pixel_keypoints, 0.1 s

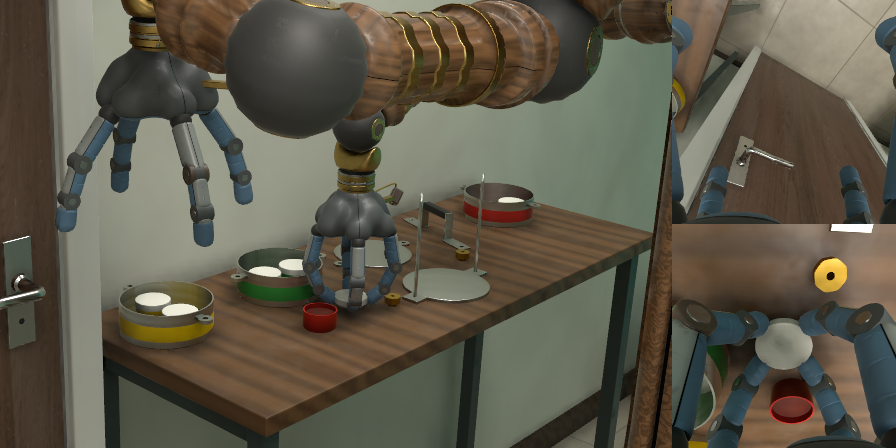R 25 114 1829, -4 95 32, 9 32 -94, 46, tips 0 -33 177, 32 0 178, 0 33 178, -34 0 178. L -202 -23 1280, -4 95 31, 56 28 -78, 195, tips 0 110 179, 110 0 179, 0 -110 179, -110 0 179. Camera 711, 4 -95 -32

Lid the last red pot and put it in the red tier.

R510476484506573481509590488t500526485i461500476m500461476r539500476 L322315500i500500500r500500500
